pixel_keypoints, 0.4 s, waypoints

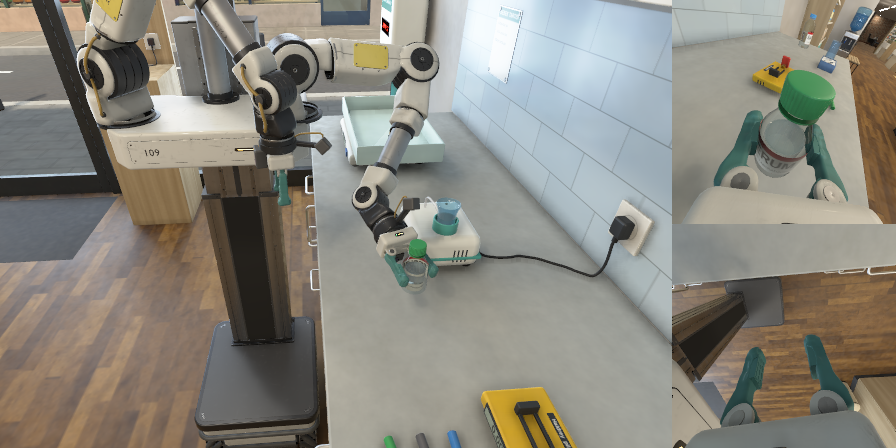R -107 -65 802, 0 83 56, 26 55 -80, 44. L 148 90 736, 39 71 -59, -92 23 -32, 46. Camera 1496, -1 -83 -56

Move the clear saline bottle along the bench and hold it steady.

R478379510 L528481608518547623546546594
